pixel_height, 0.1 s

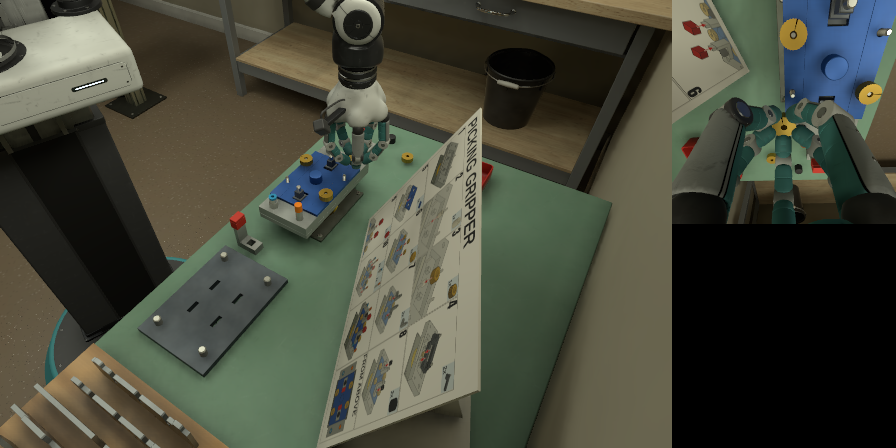R 26 523 656, 0 100 0, -2 0 100, 18, tips 0 -18 146, 17 -6 147, 9 15 146, -10 13 146, -16 -5 146. Base. Camera 636, -1 73 68, 100 2 0

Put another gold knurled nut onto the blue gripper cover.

R347158111500459500485t500515491i478510485m493481489r512483488l522502487 B500500500
